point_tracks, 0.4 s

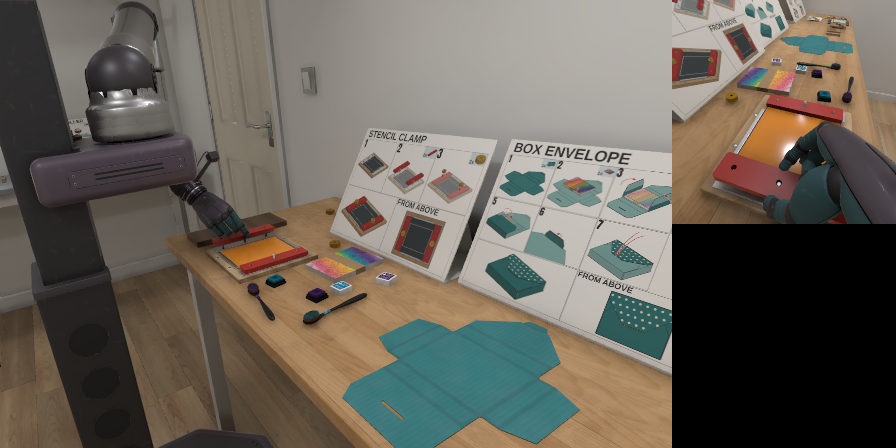R -241 19 1177, 52 67 54, 54 23 -81, 19, tips 16 23 124, 15 68 125, 7 45 63, -10 43 56, -22 42 51. Base. Camera 419, -8 -94 -32
0: (210.7, 198.1, 1.113)
1: (238.7, 228.7, 1.193)
2: (244.4, 232.4, 1.162)
3: (0.016, 0.023, 0.124)
4: (0.015, 0.068, 0.125)
5: (0.007, 0.045, 0.063)
6: (-0.010, 0.043, 0.056)
7: (-0.022, 0.042, 0.051)
base: (0.000, 0.000, 0.000)

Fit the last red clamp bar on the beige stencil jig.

0: (211.6, 202.1, 1.116)
1: (240.5, 233.0, 1.191)
2: (244.0, 235.3, 1.171)
3: (0.017, 0.038, 0.121)
4: (0.017, 0.054, 0.121)
7: (-0.021, 0.041, 0.052)
